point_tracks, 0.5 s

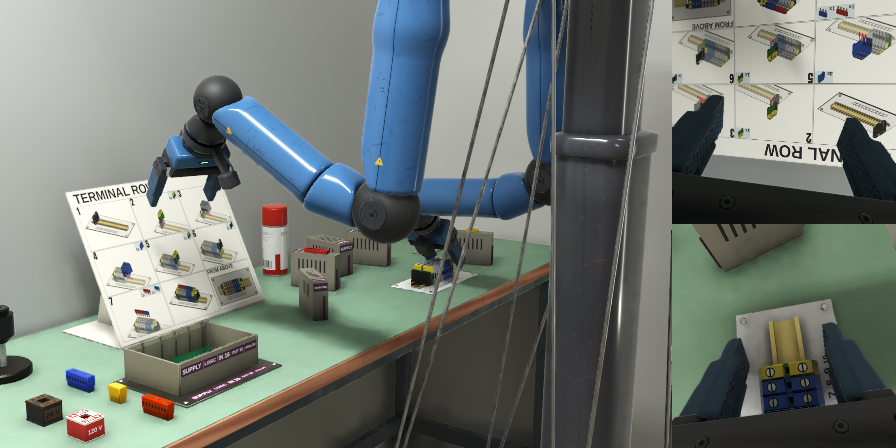R 239 74 1919, 42 58 70, 81 12 -58, 62. L -264 -52 1501, -37 62 69, -83 10 -54, 94. Base. Camera 490, 0 -98 -20
0: (425.7, 225.2, 1.835)
1: (428.2, 254.5, 1.943)
2: (461.2, 259.7, 1.895)
10: (199.3, 144.7, 1.418)
11: (149.1, 195.5, 1.470)
12: (211.2, 189.9, 1.532)
base: (0.000, 0.000, 0.000)

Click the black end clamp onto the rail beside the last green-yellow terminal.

0: (414.3, 200.8, 1.820)
1: (411.7, 235.4, 1.923)
2: (442.5, 243.8, 1.878)
10: (199.3, 144.7, 1.418)
11: (149.1, 195.5, 1.470)
12: (211.1, 189.9, 1.532)
